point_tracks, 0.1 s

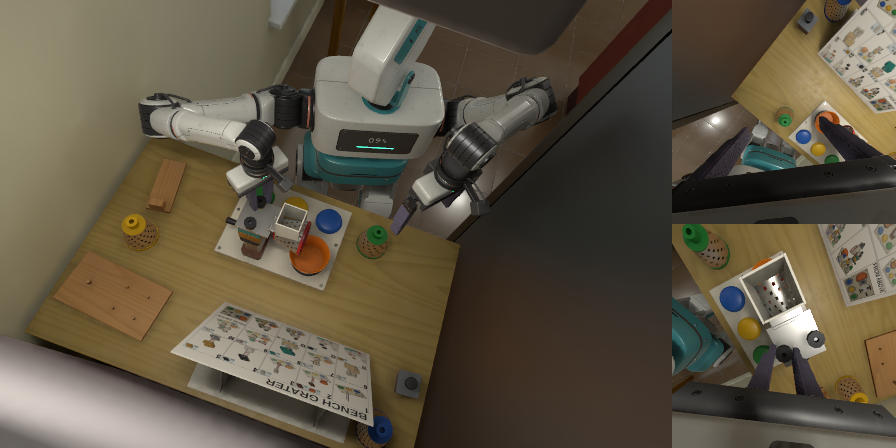R -186 -57 1062, -13 40 91, -79 51 -34, 29. L 186 -21 932, -13 40 91, -85 43 -31, 128. Base. Camera 1171, 13 -40 -91
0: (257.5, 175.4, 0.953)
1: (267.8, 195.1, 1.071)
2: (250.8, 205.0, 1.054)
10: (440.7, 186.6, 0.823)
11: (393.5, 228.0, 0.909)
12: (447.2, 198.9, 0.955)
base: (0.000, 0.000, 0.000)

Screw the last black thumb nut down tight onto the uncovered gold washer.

0: (257.0, 175.6, 0.953)
1: (265.5, 196.0, 1.069)
2: (251.7, 204.3, 1.055)
10: (440.5, 186.6, 0.823)
11: (393.4, 228.0, 0.909)
12: (447.1, 198.9, 0.955)
